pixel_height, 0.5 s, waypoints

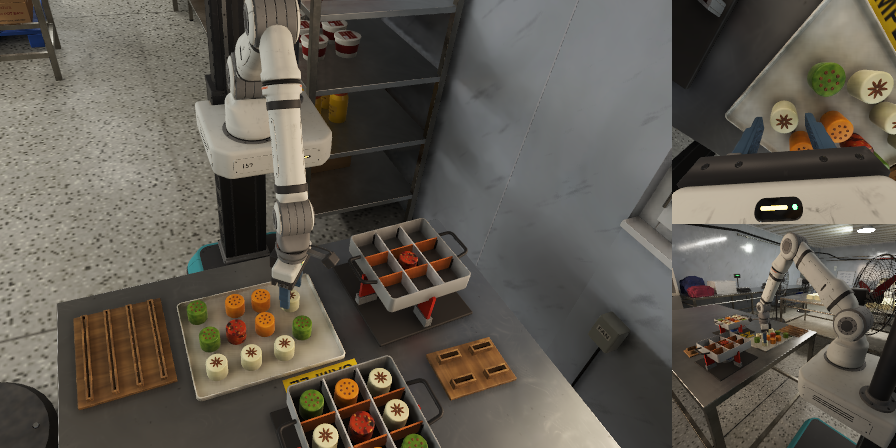R -28 882 749, 0 100 0, -31 0 -95, 58. Base. Camera 933, 5 67 74, 100 -8 0

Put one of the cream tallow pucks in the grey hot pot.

R290294040500500500460 B500500500
